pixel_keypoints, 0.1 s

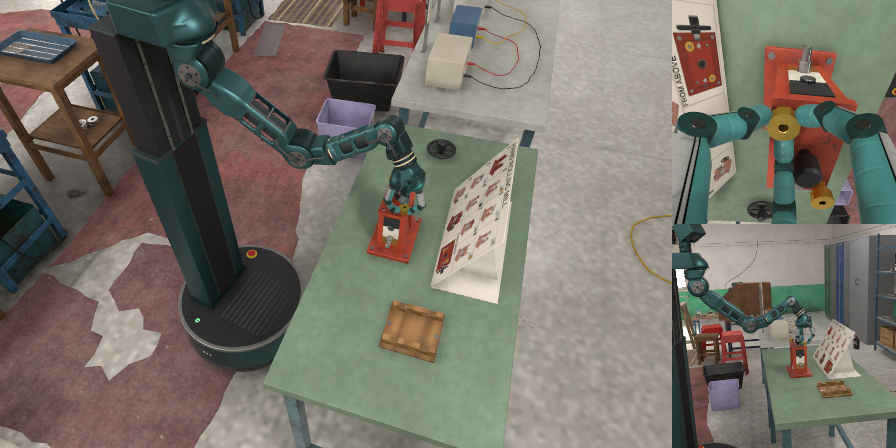R 191 -47 1408, 2 66 75, -72 -51 47, 23, tips 0 -21 151, 17 10 151, -16 9 151. Base. Camera 1233, -2 -66 -75

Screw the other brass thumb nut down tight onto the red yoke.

R570427499571477502563470497t500509496i487493493m513493493 B500500500
